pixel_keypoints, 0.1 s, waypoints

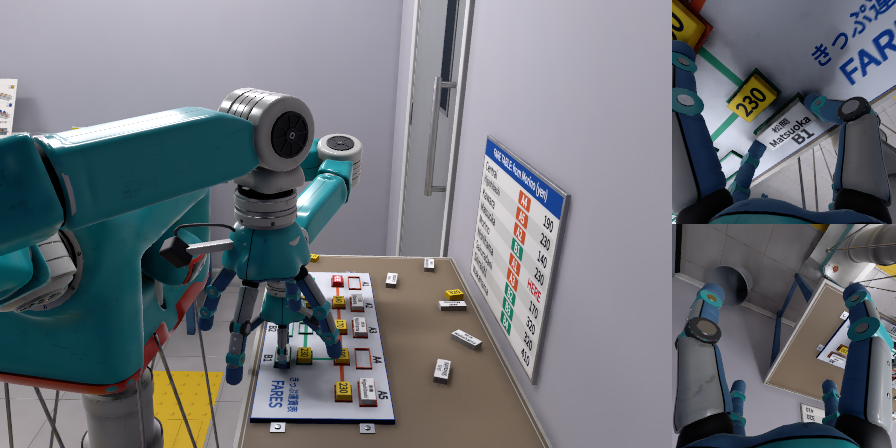R -71 114 594, -3 94 35, 32 -32 89, 126, tips 0 -73 123, 72 0 123, 0 72 123, -72 0 123. L -96 234 1051, -3 94 35, 3 35 -94, 56, tips 0 34 123, 90 0 113, 0 -35 123, -89 0 113. Base. Camera 1435, 3 -94 -35

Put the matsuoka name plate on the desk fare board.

R430500500i500500500 L447601500446708496448670504t500505500i501500500m500494500r500500500 B500500500
